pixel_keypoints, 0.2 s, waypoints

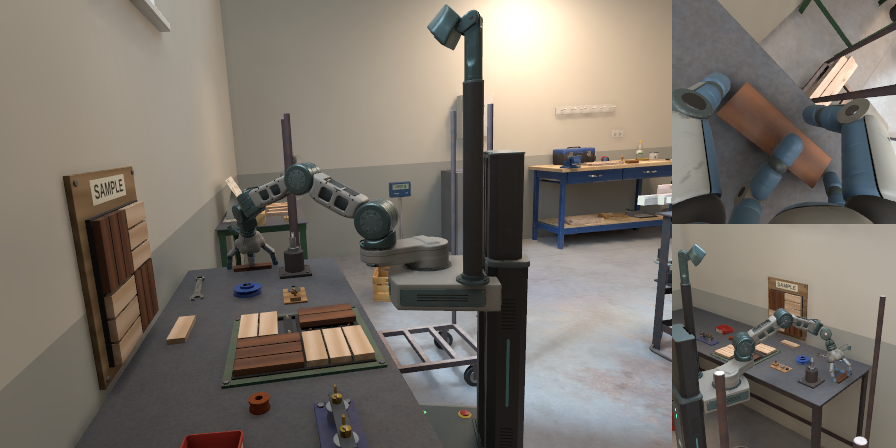R -323 154 1674, -3 77 64, 99 -9 14, 155, tips 0 -87 157, 41 0 158, 0 87 158, 13 0 136. Base. Camera 467, -6 -98 -19

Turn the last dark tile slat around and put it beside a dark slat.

R413524500395562500438555500t500508500i500500500m500495500r500500500 B500500500
